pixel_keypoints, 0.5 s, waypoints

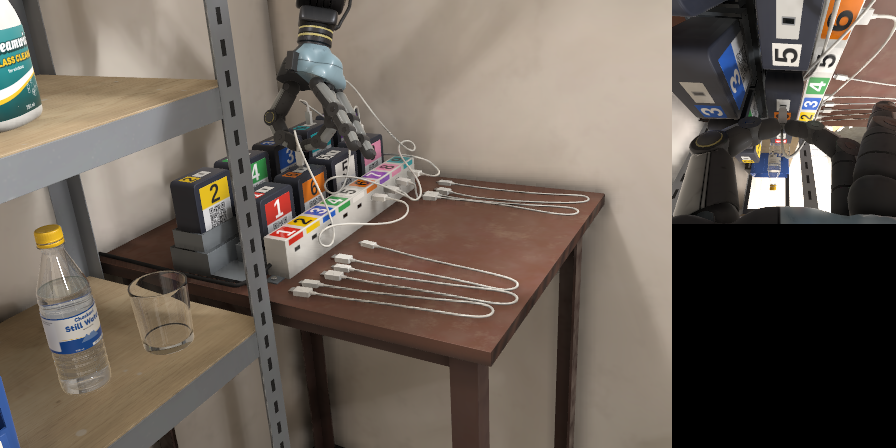R -60 -130 1217, -13 99 0, 84 11 -53, 4, tips 0 -16 159, 30 117 164, 0 11 161, -30 122 159. Base. Camera 484, -9 -92 -37

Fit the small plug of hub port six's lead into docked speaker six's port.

R473285500459387499469389501t500513491i500500500m500481487r500500500 B500500500
